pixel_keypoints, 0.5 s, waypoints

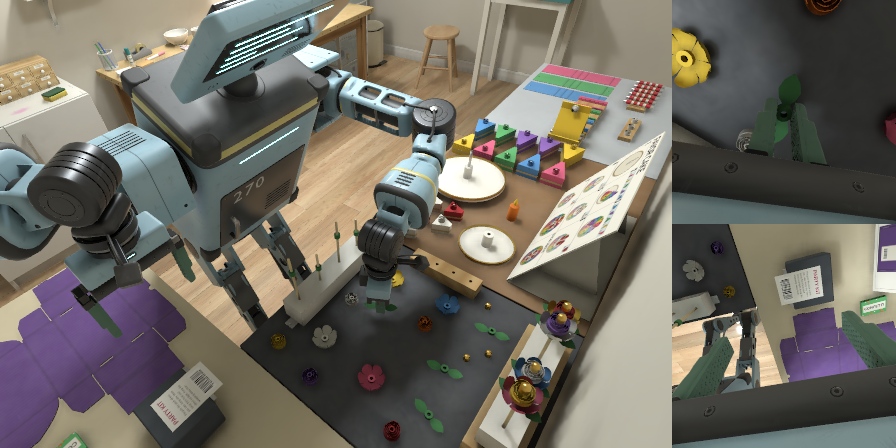R -264 108 577, 7 73 68, -65 56 -52, 110. L 104 183 919, 8 73 68, -19 68 -70, 15. Base. Camera 819, -7 -73 -68

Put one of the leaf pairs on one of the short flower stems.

R280524500 L520465531518527535526517522 B500500500
